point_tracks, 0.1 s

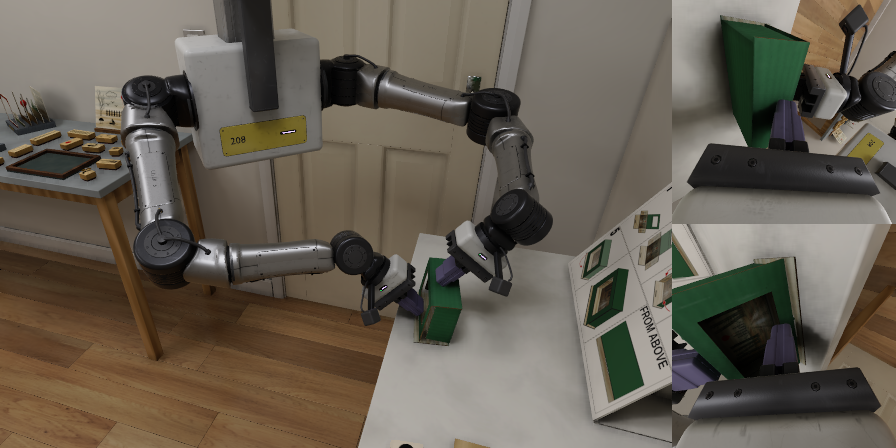R 158 158 877, 75 61 25, -64 59 49, 0. L 200 94 828, -63 61 48, -76 -60 -25, 0. Base. Camera 1427, -1 -85 -53
0: (370.5, 267.7, 0.848)
1: (419.0, 300.9, 0.873)
2: (411.5, 306.0, 0.882)
10: (494.9, 235.3, 0.770)
11: (439.1, 270.8, 0.825)
12: (446.7, 277.0, 0.830)
base: (0.000, 0.000, 0.000)

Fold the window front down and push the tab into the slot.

0: (371.7, 267.8, 0.847)
1: (420.1, 301.0, 0.872)
2: (412.7, 306.1, 0.882)
10: (492.0, 236.4, 0.774)
11: (436.7, 271.8, 0.829)
12: (444.4, 277.9, 0.834)
